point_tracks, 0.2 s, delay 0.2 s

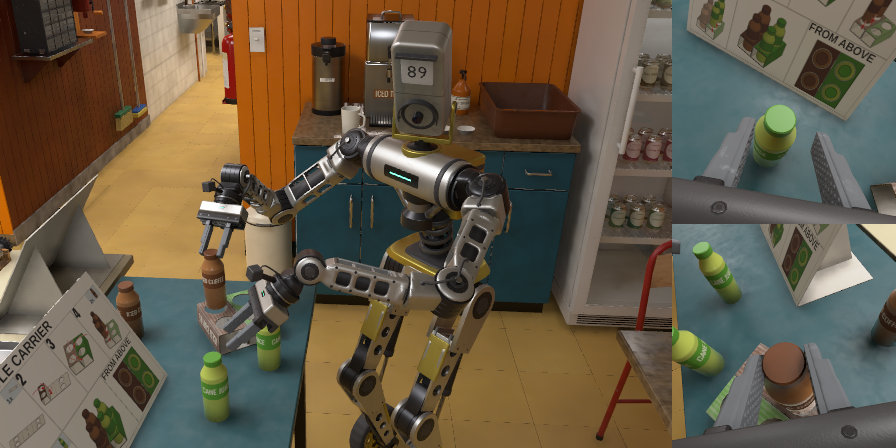R -298 66 1527, -21 90 -38, -96 -12 23, 35. L -207 221 1262, -75 66 10, -26 -42 87, 50. Base. Camera 1744, 1 -90 -44
0: (224.6, 205.9, 1.572)
1: (221.5, 251.9, 1.520)
2: (200.4, 248.8, 1.533)
10: (275.5, 295.2, 1.250)
11: (229.0, 324.4, 1.293)
12: (233.1, 344.7, 1.232)
base: (0.000, 0.000, 0.000)

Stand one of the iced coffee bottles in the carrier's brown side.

0: (225.9, 220.6, 1.590)
1: (221.0, 266.3, 1.539)
2: (203.8, 263.7, 1.550)
10: (275.4, 295.3, 1.250)
11: (229.0, 324.5, 1.293)
12: (233.0, 344.7, 1.232)
